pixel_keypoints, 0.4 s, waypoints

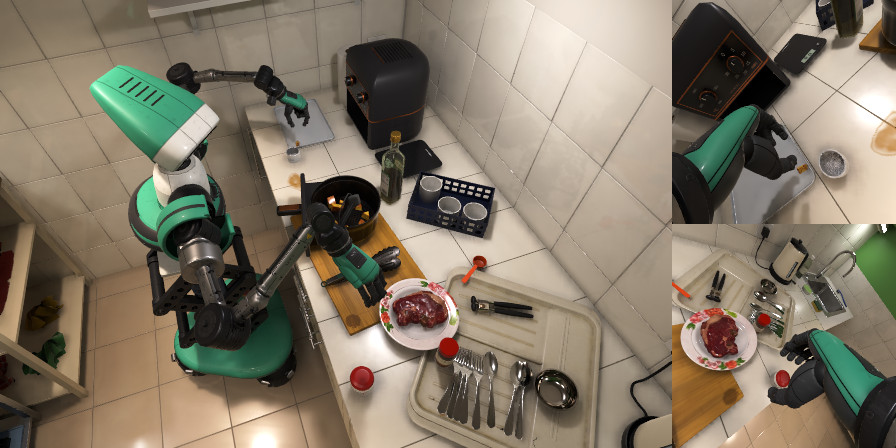R 66 146 990, 3 63 77, 81 43 -39, 54, tips 15 12 124, 21 81 126, 4 81 126, -12 82 122, -27 84 109. L -142 -379 1583, 0 62 78, -99 12 -9, 16, tips 15 -25 124, 16 -69 126, 6 -44 74, -10 -40 66, -21 -39 60. Base. Camera 1123, -4 -63 -77

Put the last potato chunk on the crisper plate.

R528547500t500500500i500500500r500500500l500500500 L454312551452352547464350547t500500500i500500500m500500500r500500500l500500500 B500500500
